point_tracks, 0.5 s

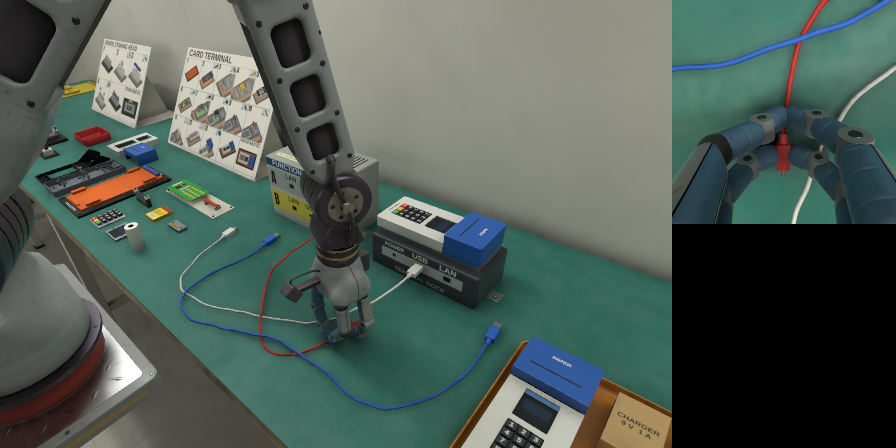R 9 170 668, 4 84 54, -58 -42 70, 0, tips 18 -2 146, 18 7 147, -18 10 145, -18 -12 146. Base. Camera 525, -6 -83 -55
0: (337.6, 270.6, 0.603)
1: (344.1, 333.0, 0.661)
2: (336.7, 325.6, 0.675)
3: (0.018, -0.002, 0.146)
4: (0.018, 0.007, 0.147)
5: (-0.018, 0.010, 0.145)
6: (-0.018, -0.012, 0.146)
base: (0.000, 0.000, 0.000)

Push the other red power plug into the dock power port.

0: (342.4, 228.0, 0.585)
1: (349.6, 295.1, 0.644)
2: (341.1, 288.7, 0.657)
3: (0.018, 0.025, 0.127)
4: (0.018, -0.034, 0.117)
5: (-0.018, -0.028, 0.120)
6: (-0.018, 0.027, 0.120)
